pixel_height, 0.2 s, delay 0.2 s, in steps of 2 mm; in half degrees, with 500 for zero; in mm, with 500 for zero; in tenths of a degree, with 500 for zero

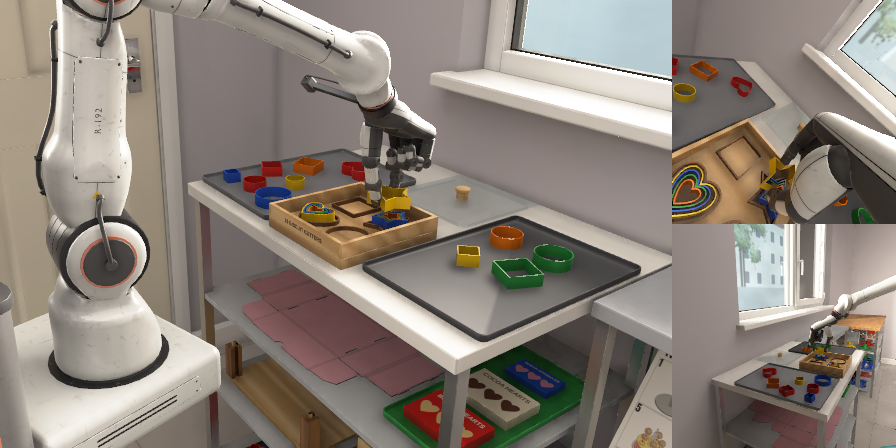R 106 452 1238, 0 100 3, 57 -3 82, 24, tips 21 34 176, 21 98 178, 9 62 97, -14 59 87, -30 57 79. Base. Camera 1391, 1 39 92, 100 -3 0

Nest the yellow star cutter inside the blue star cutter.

R387195465499502501485t500505499i501495499m499501499r500501498l500500498 B500500500
